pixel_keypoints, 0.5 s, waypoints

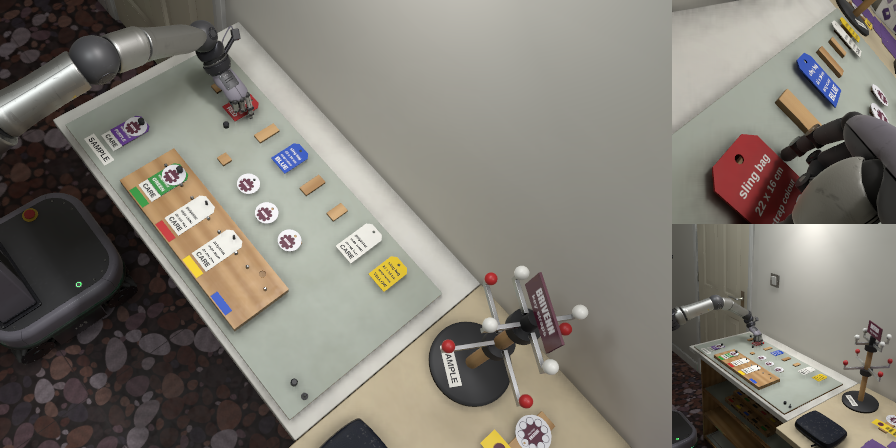R -236 -296 1536, -2 38 93, 63 72 -28, 43, tips 12 1 104, 12 77 105, 6 37 62, -8 34 55. Base. Camera 1314, 11 -41 -90

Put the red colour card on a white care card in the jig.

R399278501399311500411333501t500506500i500493500m500500499r500500500 B500500500
